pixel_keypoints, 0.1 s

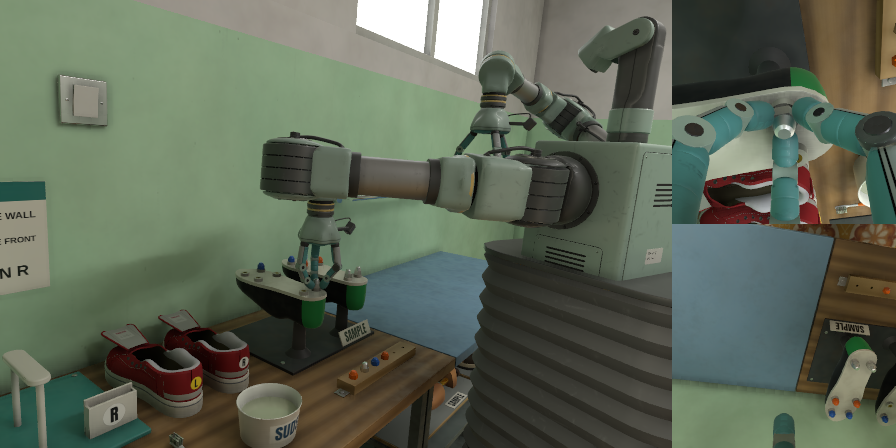R 369 -133 1124, -6 98 17, -86 4 -51, 142, tips 0 -82 147, 71 41 147, -71 41 147. L -43 128 1014, -6 98 17, 93 12 -34, 14, tips 0 15 147, 11 -9 147, -14 -7 147. Base. Camera 483, 6 -98 -17

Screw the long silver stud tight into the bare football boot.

R653345500669420500624417500 L486492496492571503474571488t500503499i503499499m497499499 B500500500
